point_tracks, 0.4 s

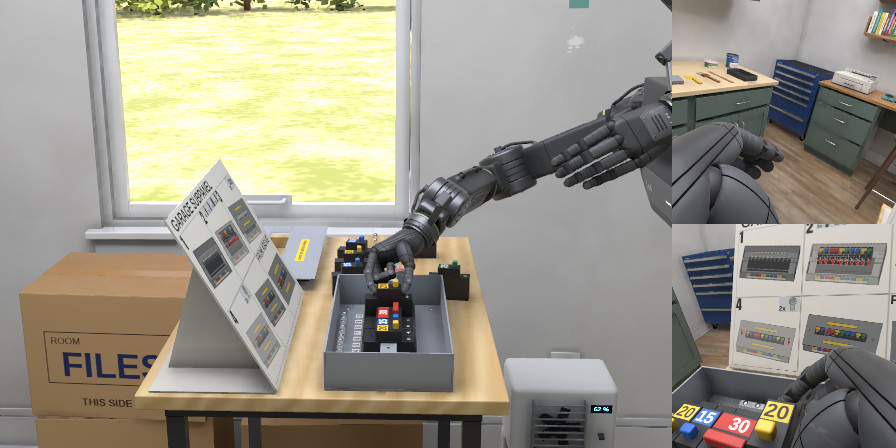R 86 105 1517, -3 85 -53, -100 0 6, 22, tips 13 16 104, 14 63 105, 5 38 53, -8 36 47, -18 35 43. L 292 -78 1132, -66 45 60, 59 -17 79, 81, tips 13 10 103, 18 -89 104, 3 -89 105, -11 -90 102, -24 -88 86. Base. Camera 619, -1 -96 -27
0: (387.9, 224.9, 1.580)
1: (400.9, 288.0, 1.516)
2: (375.0, 287.8, 1.518)
3: (0.013, 0.016, 0.104)
4: (0.014, 0.063, 0.105)
5: (0.005, 0.038, 0.053)
6: (-0.008, 0.036, 0.047)
7: (-0.018, 0.035, 0.043)
10: (663.7, 106.3, 1.061)
11: (592.5, 153.7, 1.172)
12: (560.0, 163.2, 1.093)
13: (0.013, 0.010, 0.103)
14: (0.018, -0.089, 0.104)
15: (0.003, -0.089, 0.105)
16: (-0.011, -0.090, 0.102)
17: (-0.024, -0.088, 0.086)
base: (0.000, 0.000, 0.000)

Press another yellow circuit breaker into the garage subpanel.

0: (388.8, 228.0, 1.580)
1: (396.4, 291.7, 1.517)
2: (380.1, 291.5, 1.519)
3: (0.017, 0.038, 0.099)
4: (0.015, 0.043, 0.100)
5: (0.005, 0.037, 0.053)
6: (-0.008, 0.035, 0.047)
7: (-0.018, 0.034, 0.043)
10: (663.8, 106.3, 1.060)
11: (592.6, 153.7, 1.172)
12: (560.1, 163.2, 1.092)
